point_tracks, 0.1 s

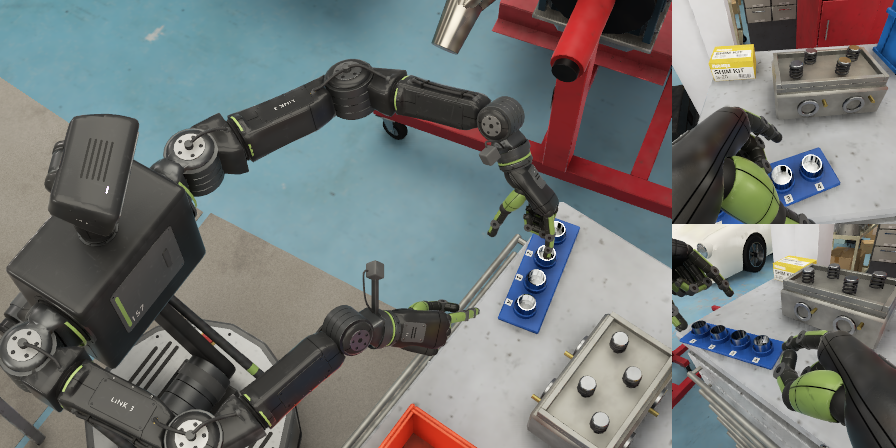R 178 150 1851, 30 -15 94, 94 23 -26, 0, tips 33 78 95, 29 110 122, 6 40 64, -10 38 59, -22 38 55. L 326 31 1871, -22 84 49, -89 -38 26, 61, tips 15 5 124, 15 -98 125, 6 -43 74, -10 -40 66, -22 -40 59. Camera 2719, -5 -49 -87
0: (421.8, 325.9, 1.739)
1: (431.7, 307.6, 1.854)
2: (442.7, 310.5, 1.849)
3: (0.033, 0.078, 0.095)
4: (0.029, 0.110, 0.122)
5: (0.006, 0.040, 0.064)
6: (-0.010, 0.038, 0.059)
7: (-0.022, 0.038, 0.055)
10: (541.1, 181.6, 1.813)
11: (498.6, 231.7, 1.882)
12: (541.2, 249.3, 1.861)
13: (0.015, 0.005, 0.124)
14: (0.015, -0.098, 0.125)
15: (0.006, -0.043, 0.074)
16: (-0.010, -0.040, 0.066)
17: (-0.022, -0.040, 0.059)

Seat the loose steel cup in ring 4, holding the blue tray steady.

done
